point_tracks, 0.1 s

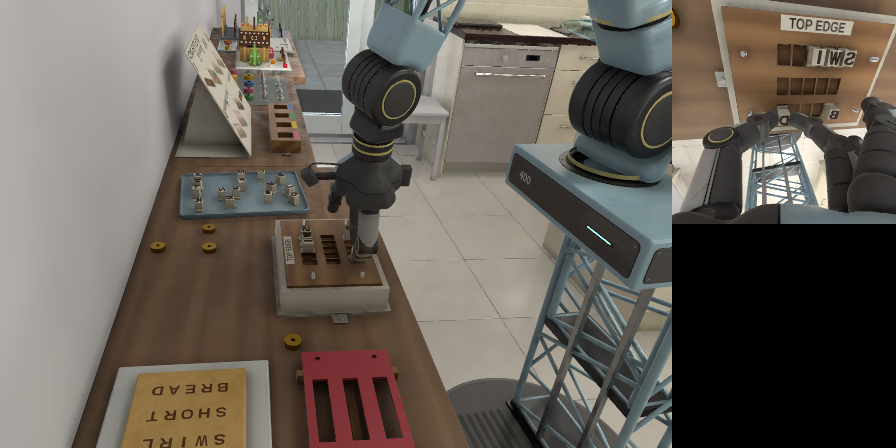R 37 33 894, -8 78 62, -12 -62 77, 13, tips 0 -19 175, 30 106 170, 0 17 177, -30 106 171. Base. Camera 545, 7 -87 -48
0: (366.1, 183.1, 0.820)
1: (359.0, 249.4, 0.881)
2: (356.0, 236.6, 0.906)
3: (0.000, -0.019, 0.175)
4: (0.030, 0.106, 0.170)
5: (0.000, 0.017, 0.177)
6: (-0.030, 0.106, 0.171)
base: (0.000, 0.000, 0.000)

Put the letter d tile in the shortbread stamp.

0: (366.1, 185.2, 0.822)
1: (358.3, 248.6, 0.888)
2: (356.5, 240.8, 0.904)
3: (0.000, -0.016, 0.175)
5: (0.000, 0.012, 0.176)
